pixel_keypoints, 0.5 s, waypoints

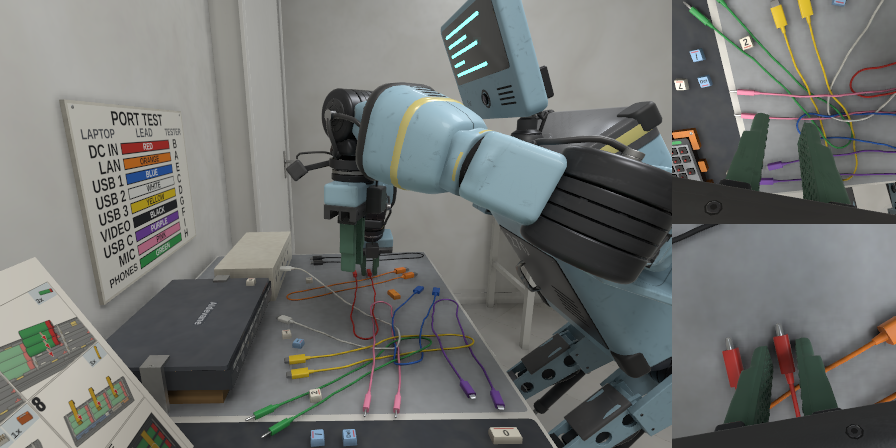R 91 127 1039, 2 83 56, 100 -5 4, 20. L 24 53 569, -1 97 26, 37 -24 90, 25. Base. Camera 398, -3 -97 -25

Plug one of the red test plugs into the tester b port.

R533510498529564498536563498 L517433500 B500500500
